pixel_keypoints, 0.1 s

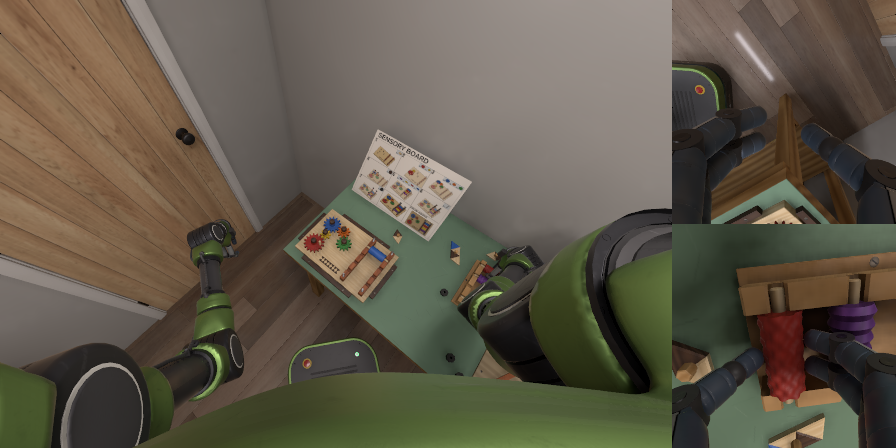R 612 185 1021, -5 53 85, -65 63 -43, 32, tips 0 -25 145, 12 24 147, -12 24 147. L -384 87 989, 0 48 88, -13 -87 48, 27, tips 0 22 145, 12 -22 146, -12 -22 146. Base. Camera 1025, 0 -48 -88

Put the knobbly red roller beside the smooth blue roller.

R674552504657564503652577504t500500500i500499500m500499500 L385511500398527497397540503t500500500i500501500m500500500
